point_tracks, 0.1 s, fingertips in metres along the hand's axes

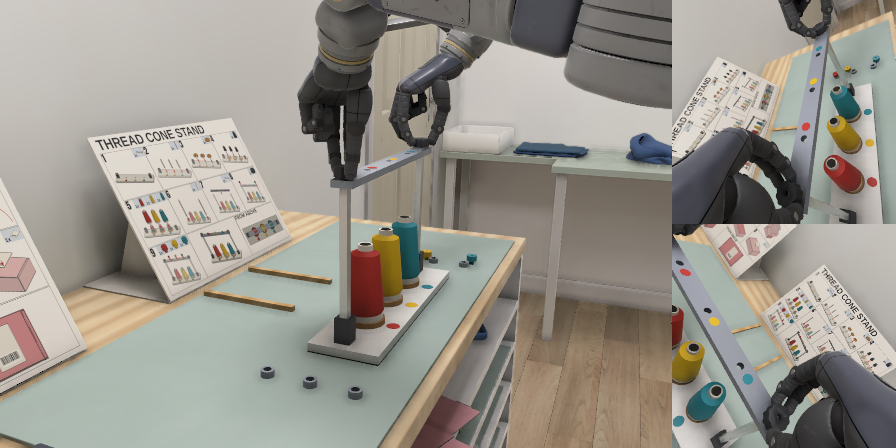R 140 -143 1043, 0 97 25, -100 2 -6, 19, tips 14 29 124, 24 64 125, 6 62 125, -10 41 57, -22 41 51. L 13 -72 765, -1 97 25, 20 25 -95, 21, tips 16 -29 124, 24 -65 125, 6 -66 125, -10 -42 56, -22 -42 51. Base. Camera 372, 0 -97 -25
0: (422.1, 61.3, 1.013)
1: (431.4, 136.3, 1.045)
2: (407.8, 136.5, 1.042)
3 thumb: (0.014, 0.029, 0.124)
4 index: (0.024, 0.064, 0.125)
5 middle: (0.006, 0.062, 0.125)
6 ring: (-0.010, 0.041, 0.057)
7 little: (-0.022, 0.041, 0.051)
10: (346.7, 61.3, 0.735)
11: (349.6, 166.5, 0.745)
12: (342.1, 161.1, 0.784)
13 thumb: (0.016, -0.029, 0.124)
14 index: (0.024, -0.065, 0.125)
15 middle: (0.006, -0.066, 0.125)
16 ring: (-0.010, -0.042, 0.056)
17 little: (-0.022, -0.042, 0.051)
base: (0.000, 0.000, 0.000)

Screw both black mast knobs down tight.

0: (421.8, 61.7, 1.014)
1: (426.6, 137.0, 1.039)
2: (412.2, 136.4, 1.048)
3 thumb: (0.018, 0.045, 0.119)
4 index: (0.023, 0.055, 0.122)
5 middle: (0.005, 0.056, 0.122)
6 ring: (-0.010, 0.043, 0.056)
7 little: (-0.021, 0.041, 0.052)
10: (347.1, 61.1, 0.734)
11: (343.7, 165.3, 0.751)
12: (347.0, 161.9, 0.776)
13 thumb: (0.015, -0.039, 0.122)
14 index: (0.023, -0.059, 0.124)
15 middle: (0.006, -0.060, 0.124)
16 ring: (-0.010, -0.043, 0.056)
17 little: (-0.021, -0.041, 0.051)
